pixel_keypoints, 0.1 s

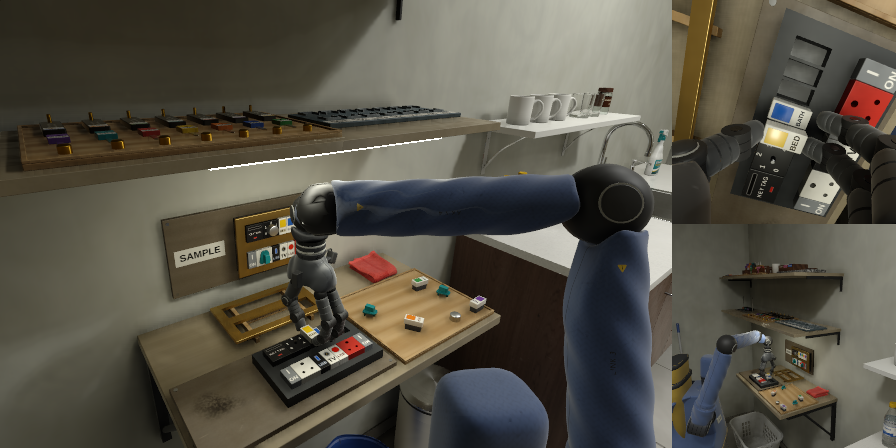R -53 224 863, -2 93 37, 79 23 -56, 44, tips 0 -31 177, 15 42 178, -15 29 179. Base. Camera 602, 2 -93 -38

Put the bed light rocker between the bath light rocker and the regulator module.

R474582501466649497483662506t500511497i500500501m500485495 B500500500
